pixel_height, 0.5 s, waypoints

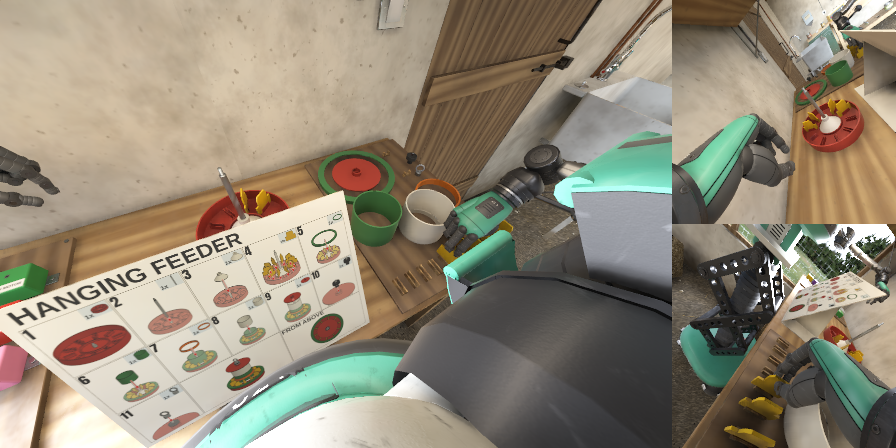R 291 440 266, -10 99 -5, -87 -11 -47, 0, tips 15 38 124, 23 52 125, 6 53 124, -10 40 65, -21 40 58. L -475 277 260, 25 94 23, -70 34 -62, 5, tips 15 -33 125, 16 -61 126, 6 -44 75, -10 -40 66, -22 -39 60. Base. Head -31 50. Camera 517, 2 80 60, 100 -3 0

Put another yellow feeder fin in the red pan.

R438229148500527500500t502520492i498488495m499492496r500500494l500501496 L038193240500500500499t500500500i500500500m500500499r500500500l500500500 B500500500
